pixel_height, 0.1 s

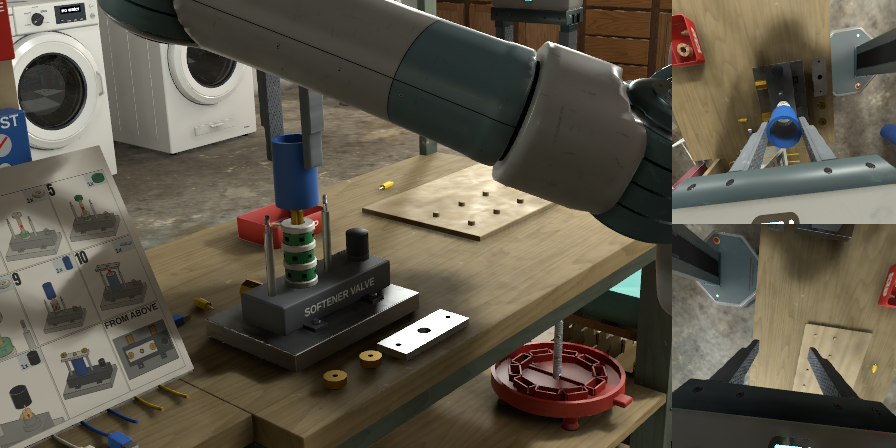R 288 298 1411, 0 100 0, -73 0 68, 90. L -65 296 1140, 1 100 0, 73 -1 -68, 55. Base. Camera 538, -1 32 95, 100 4 0

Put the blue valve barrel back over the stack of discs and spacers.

R533099240500500500500 L292162229500500500490 B500500500
